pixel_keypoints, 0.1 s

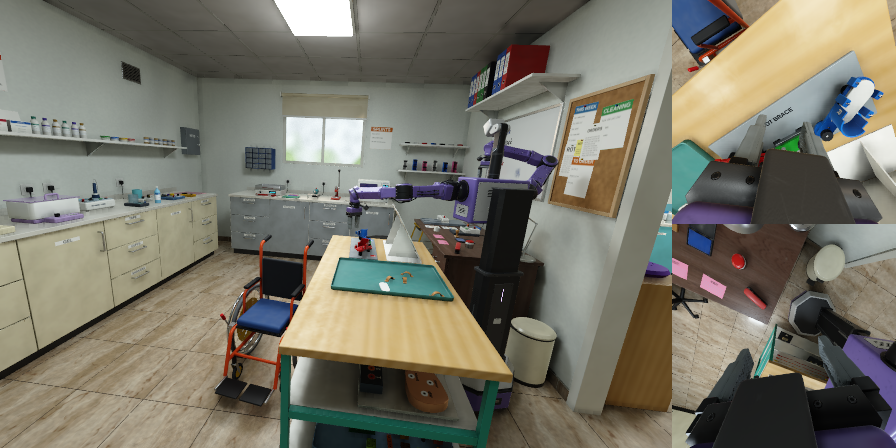R 1030 -308 1921, -6 97 22, 50 22 -84, 94. L 109 15 1768, -5 97 22, 77 -10 63, 49. Base. Camera 523, 5 -97 -22

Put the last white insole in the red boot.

R651405500 L517474500 B508500566
